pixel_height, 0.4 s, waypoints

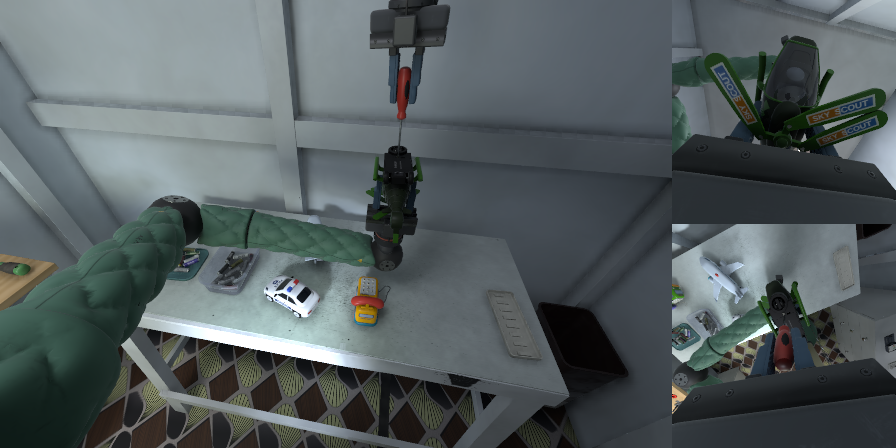R 118 130 511, 7 100 -2, 94 -7 -34, 22. L 124 294 488, -1 -100 1, -99 1 15, 57. Base. Head 9 39. Camera 689, 0 64 77, 100 0 0

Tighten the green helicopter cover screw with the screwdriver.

R403096556507609498478 L396181398501500500490 B500500499 E502497
